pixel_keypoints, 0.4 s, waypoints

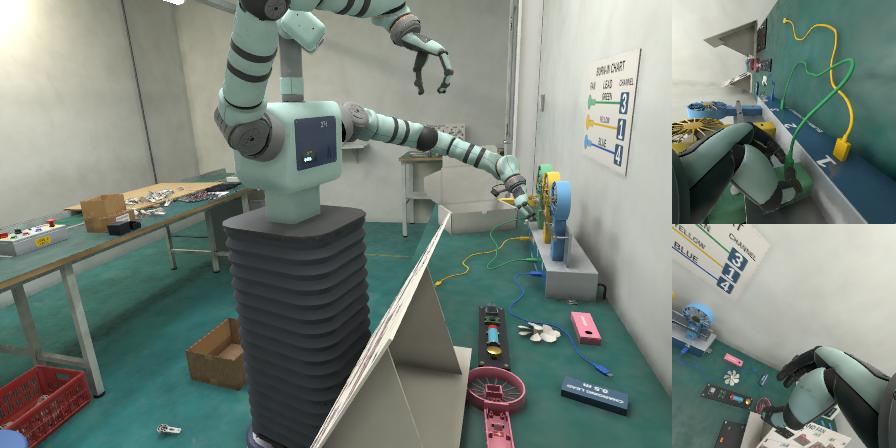R 200 -284 860, 6 96 27, 74 13 -66, 35, tips 12 15 104, 18 63 106, 4 63 105. L 632 -14 1308, 61 79 1, 39 -31 87, 2, tips 16 -28 91, 16 -48 92, 5 -37 53. Base. Camera 485, -7 -96 -27

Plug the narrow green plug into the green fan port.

R594204499585298498605295503t500500500i500500500 L675448498698492496698494502t500481487i504518486m500500500 B500500501
